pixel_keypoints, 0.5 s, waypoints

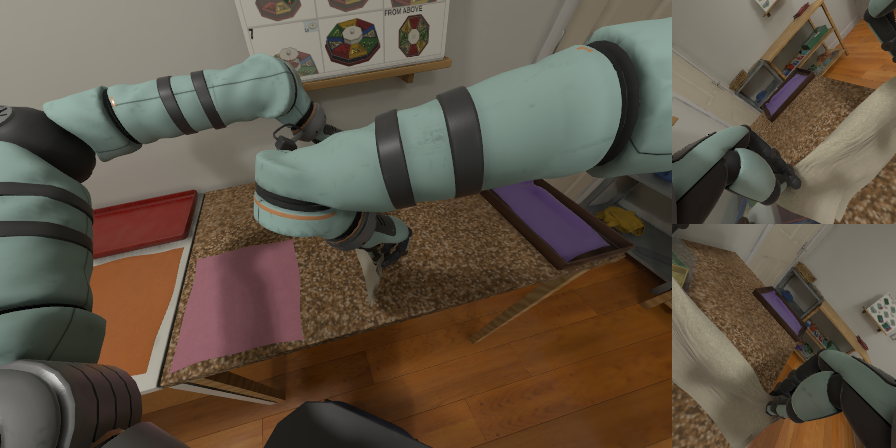R 72 54 353, 8 66 75, 97 -23 9, 0, tips 13 33 105, 18 43 106, 4 40 105. L 19 -96 461, 9 66 75, -97 23 -9, 0, tips 10 -42 99, 16 -30 100, 4 -49 104. Base. Head 20 36. Camera 1266, -8 -66 -75

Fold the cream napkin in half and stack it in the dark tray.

R555467501540552501552547501t502525489i498484492m500493496 L506341500505431501515428500t506483490i498511493m500508496 B555413499
